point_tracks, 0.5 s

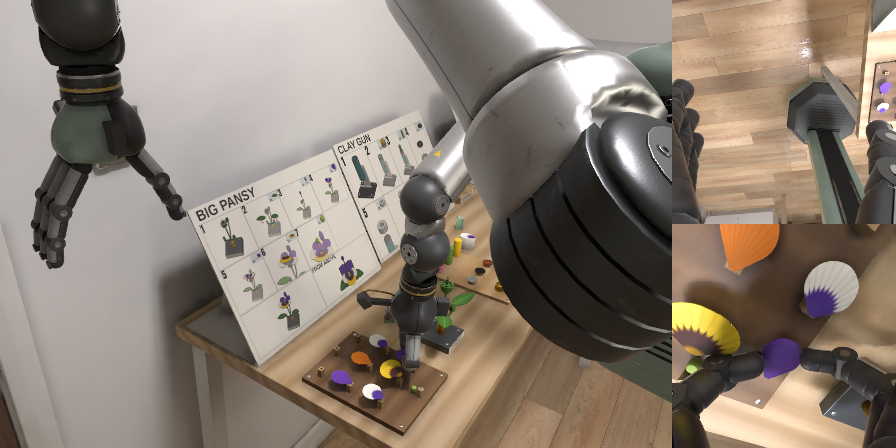R 122 234 966, -7 85 52, 0 -53 85, 24, tips 0 -23 128, 23 97 134, 0 18 130, -23 96 135. L -253 2 622, -3 89 45, 74 -29 61, 126, tips 0 76 145, 23 -74 147, 0 -74 147, -23 -74 147. Base. Camera 667, 3 -89 -45
0: (413.4, 302.2, 0.903)
1: (404.9, 363.3, 0.948)
2: (402.3, 345.4, 0.985)
3: (0.000, -0.023, 0.128)
4: (0.023, 0.097, 0.134)
5: (0.000, 0.018, 0.130)
6: (-0.023, 0.096, 0.135)
10: (96.7, 122.6, 0.568)
11: (173.3, 207.7, 0.667)
12: (46.8, 244.4, 0.578)
13: (0.000, 0.076, 0.145)
14: (0.023, -0.074, 0.147)
15: (0.000, -0.074, 0.147)
16: (-0.023, -0.074, 0.147)
base: (0.000, 0.000, 0.000)

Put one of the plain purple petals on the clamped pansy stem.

0: (413.9, 298.5, 0.900)
1: (404.9, 356.7, 0.951)
2: (403.2, 345.2, 0.975)
3: (0.000, -0.021, 0.128)
4: (0.023, 0.093, 0.136)
5: (0.000, 0.014, 0.128)
6: (-0.023, 0.090, 0.139)
10: (96.8, 122.5, 0.568)
11: (173.4, 207.6, 0.667)
12: (46.9, 244.3, 0.578)
